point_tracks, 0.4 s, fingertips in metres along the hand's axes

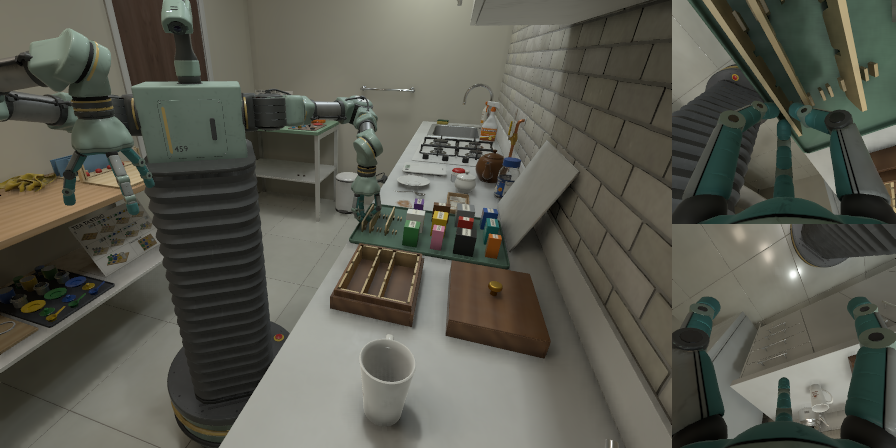R -425 -56 668, -2 90 44, 96 -10 25, 142, tips 0 -82 146, 71 41 146, -71 41 146. L 95 -24 1159, -2 90 44, 95 15 -28, 14, tips 0 15 147, 13 -7 146, -13 -7 147. Base. Camera 533, 1 -90 -44
0: (99.9, 132.2, 0.615)
1: (69.5, 198.0, 0.648)
2: (162.6, 191.2, 0.688)
3 thumb: (0.000, -0.082, 0.146)
4 index: (0.071, 0.041, 0.146)
5 middle: (-0.071, 0.041, 0.146)
10: (365.0, 182.2, 1.105)
11: (367.9, 216.6, 1.154)
12: (358.2, 215.1, 1.163)
13 thumb: (0.000, 0.015, 0.147)
14 index: (0.013, -0.007, 0.146)
15 middle: (-0.013, -0.007, 0.147)
base: (0.000, 0.000, 0.000)

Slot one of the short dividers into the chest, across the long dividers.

0: (100.0, 132.3, 0.615)
1: (69.8, 198.0, 0.648)
2: (162.6, 191.3, 0.688)
10: (365.0, 182.3, 1.105)
11: (366.4, 216.4, 1.155)
12: (359.8, 215.4, 1.162)
13 thumb: (0.000, 0.013, 0.146)
14 index: (0.009, -0.005, 0.147)
15 middle: (-0.005, -0.003, 0.147)
